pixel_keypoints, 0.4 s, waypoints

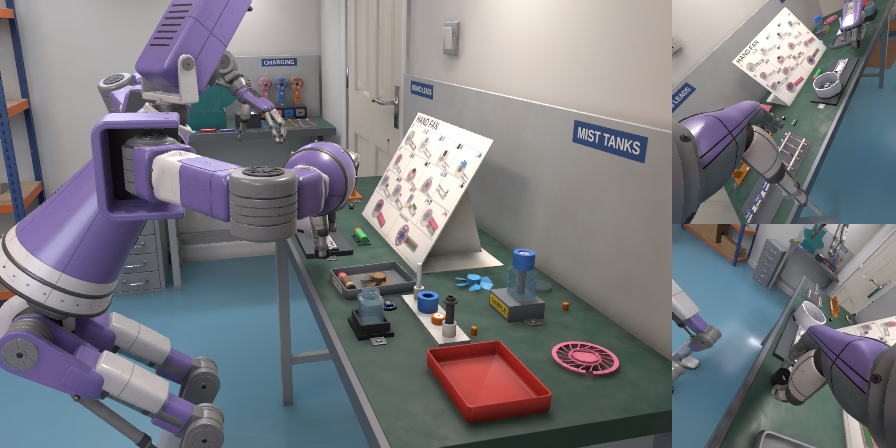R -32 50 1267, 1 95 30, -20 -29 94, 14, tips 15 26 124, 15 66 125, 7 44 68, -10 40 60. L -210 -236 1690, 1 95 31, -93 -10 35, 96, tips 15 12 123, 21 -106 124, 4 -106 125, -13 -107 122. Base. Camera 480, -1 -95 -31

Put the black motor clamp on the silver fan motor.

R480402541481485546482482535t500509498i501492498m500500497r500501497 L421305500 B500500500
